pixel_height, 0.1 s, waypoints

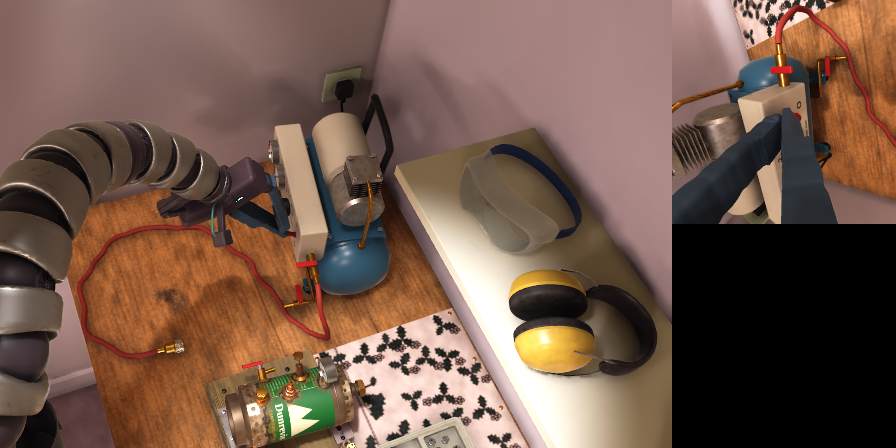R 42 1198 806, 62 77 15, -74 64 -20, 0. Camera 1443, 10 82 56, 99 -12 0

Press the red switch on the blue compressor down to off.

R280232225500500500500
